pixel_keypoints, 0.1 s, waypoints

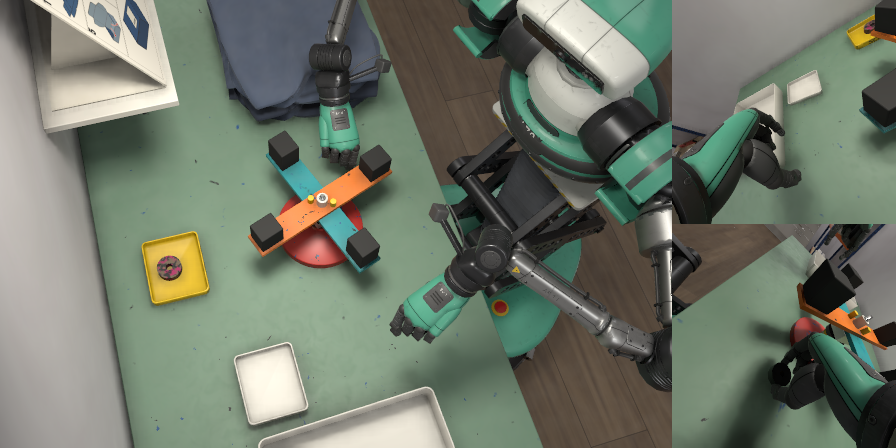R 18 -141 1542, -5 42 91, 22 89 -40, 18, tips 15 24 124, 16 69 125, 6 44 71, -10 40 63, -21 39 57. L 134 161 1273, -5 42 91, 81 -52 28, 40, tips 15 -9 125, 15 -84 126, 7 -43 74, -10 -40 66, -21 -39 60. Camera 1369, 5 -42 -91

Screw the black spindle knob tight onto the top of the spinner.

R511322442506366444511380448t501516497i502486496m500500496r500500496l500500497 L588604500592623501563654500t500500500i500499500m500499499r500500500l500500500
